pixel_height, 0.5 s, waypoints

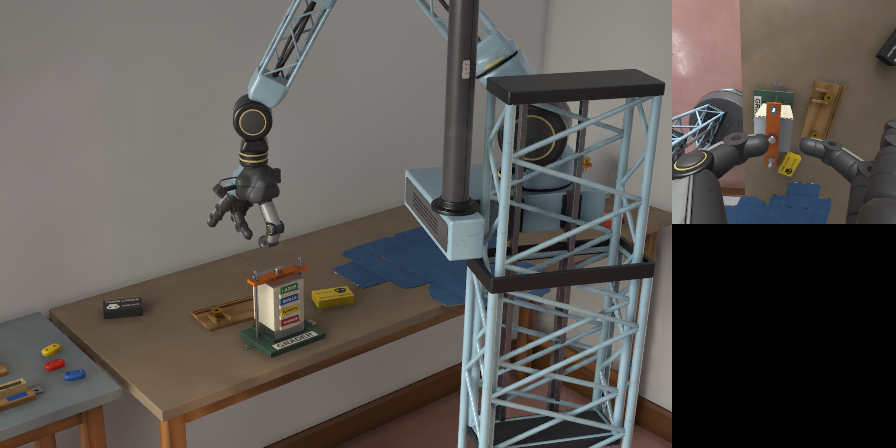R -174 843 1969, -1 100 0, -64 -1 77, 36, tips 0 -30 158, 30 125 157, 0 29 160, -30 122 159. Base. Camera 1078, 0 38 93, 100 0 0

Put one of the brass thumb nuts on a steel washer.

R263241183500484500502t500499500i500500500m500501500r500503497 B500500500
